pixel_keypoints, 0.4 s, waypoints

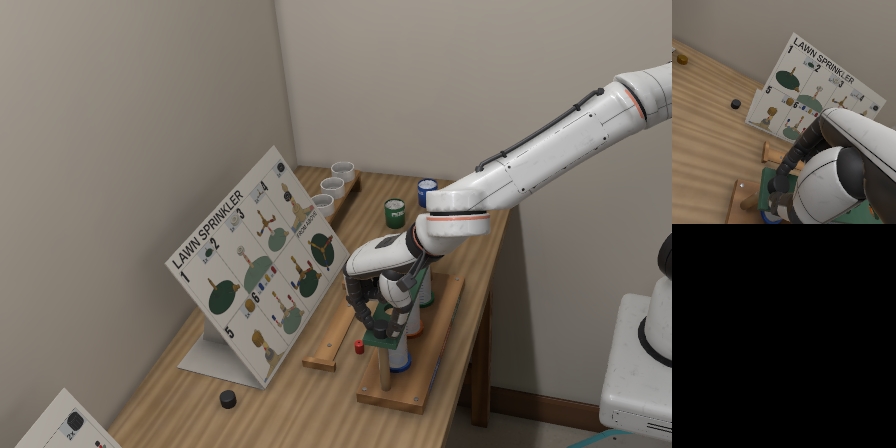R 73 166 1282, 9 82 57, -79 -29 54, 9, tips 18 45 177, 23 87 178, 9 64 89, -15 61 80, -31 59 72. Base. Camera 1046, -9 -82 -57

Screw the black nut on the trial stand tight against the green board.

R539562500551652499535641501t500496500i499504500m500500501r500500500l501500501 B500500500
